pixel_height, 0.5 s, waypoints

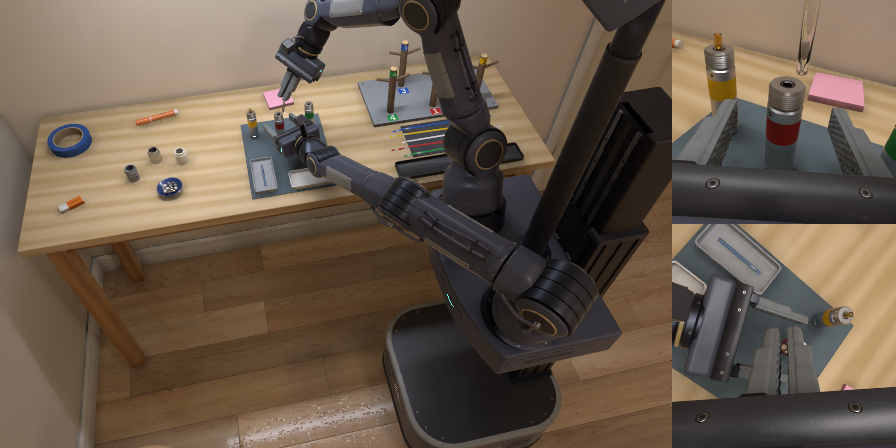R -138 890 1109, -46 86 -21, -78 -28 56, 5. L -164 1016 1142, -56 16 81, 82 0 57, 70. Camera 1078, -1 79 61, 100 1 0

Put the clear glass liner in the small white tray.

R294106173543449513499 L287139083492499494500
